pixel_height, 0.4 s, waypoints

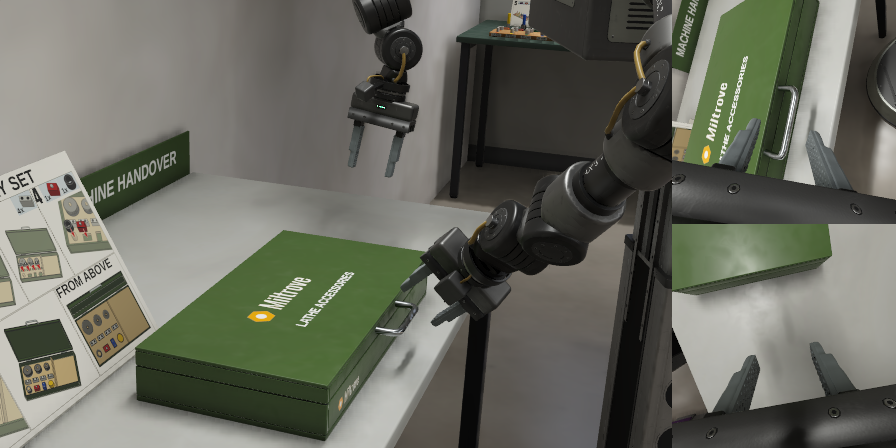R 79 452 1665, -17 98 -7, -94 -14 32, 58. L 143 527 1241, -46 67 59, 69 68 -24, 53. Base. Camera 632, 1 32 95, 100 -4 0

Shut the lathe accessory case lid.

R370164179499500500510 L431277145500500500514 B500500500
